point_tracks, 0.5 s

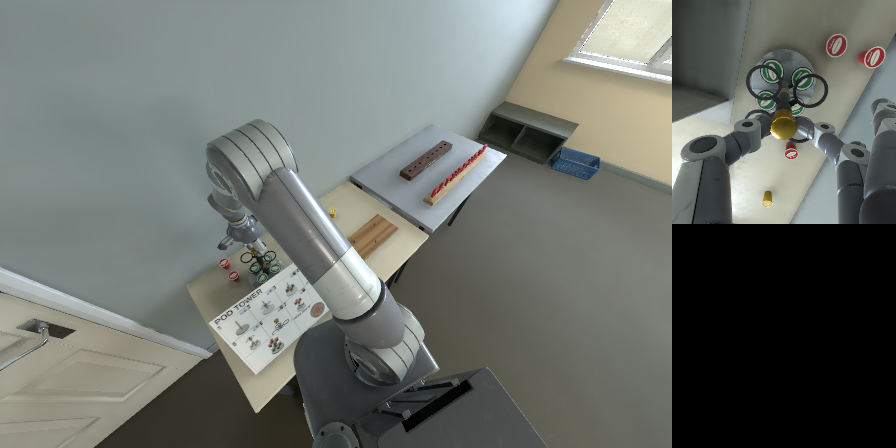R -325 99 888, 0 62 78, -83 -43 34, 26, tips 0 -26 175, 30 104 172, 0 23 178, -30 96 176. Base. Camera 1818, 0 -62 -78
0: (243.2, 230.0, 0.794)
1: (257.0, 250.9, 0.880)
2: (248.9, 245.4, 0.895)
3: (0.000, -0.026, 0.175)
4: (0.030, 0.104, 0.172)
5: (0.000, 0.023, 0.178)
6: (-0.030, 0.096, 0.176)
base: (0.000, 0.000, 0.000)

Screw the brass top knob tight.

0: (243.7, 229.4, 0.796)
1: (252.1, 251.0, 0.879)
2: (254.7, 244.3, 0.899)
3: (0.000, -0.018, 0.173)
4: (0.030, 0.097, 0.175)
5: (0.000, 0.011, 0.173)
6: (-0.030, 0.094, 0.177)
base: (0.000, 0.000, -0.001)
